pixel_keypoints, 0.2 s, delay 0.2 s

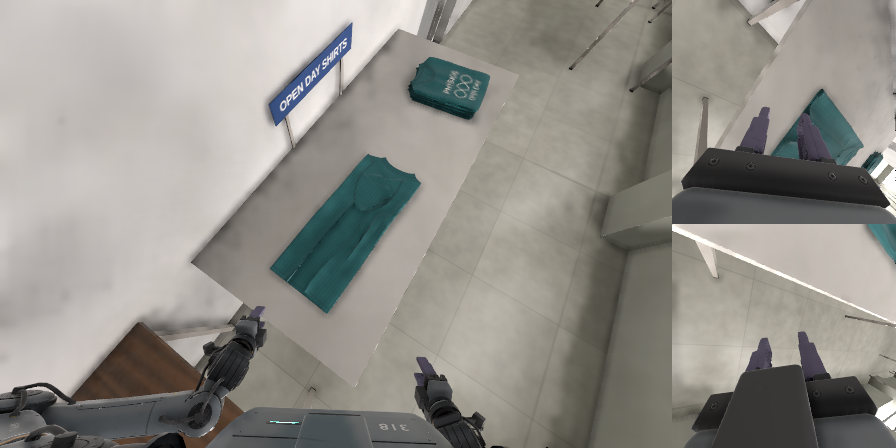R 244 415 663, 0 -12 99, 9 -99 -12, 40. L -237 289 722, 0 -15 99, 8 -98 -15, 40. Base. Head 2 69. Camera 1678, 0 -36 -93

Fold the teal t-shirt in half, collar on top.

R587748525568712519571687524 L413659519428615520425637514
